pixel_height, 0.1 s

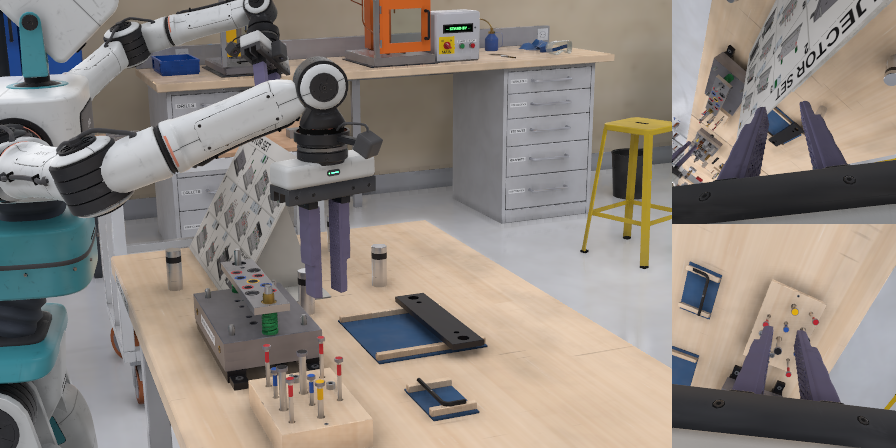R -23 417 1222, 0 100 0, -83 0 -55, 27. L -142 327 2034, 9 80 -59, 43 51 75, 39. Base. Camera 636, -1 27 96, 100 3 0

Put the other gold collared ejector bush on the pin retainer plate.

R326283219 L273116306496485509500 B500500500
